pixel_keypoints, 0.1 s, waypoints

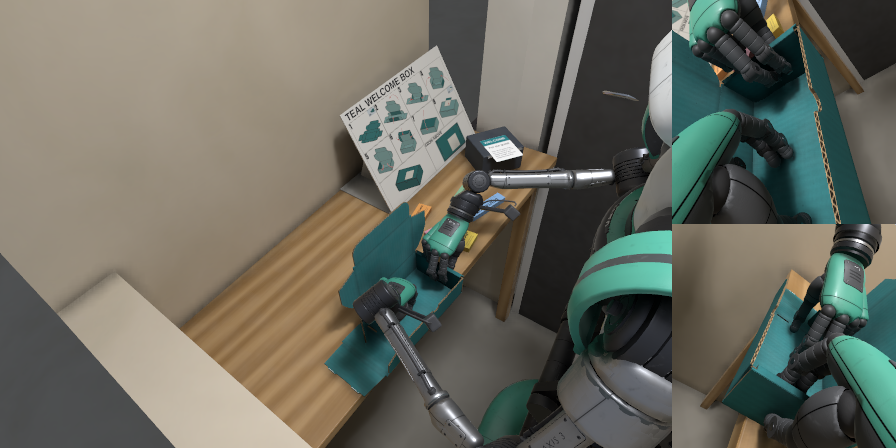R 244 117 1092, -1 84 55, -70 39 -60, 8, tips 16 33 124, 23 55 123, 6 57 124, -10 43 53, -22 41 51. L 141 200 1046, 5 67 74, -45 68 -58, 51, tips 15 -13 124, 23 -80 126, 6 -79 125, -10 -40 66, -22 -39 60. Base. Camera 910, -13 -70 -70

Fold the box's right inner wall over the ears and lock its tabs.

R612515512609577507604583512t499504499i500501501m500501500r500499503l501500502 L566591506558656506568622503t500499500i502501500m500500500r500500500l500500500 B500500501
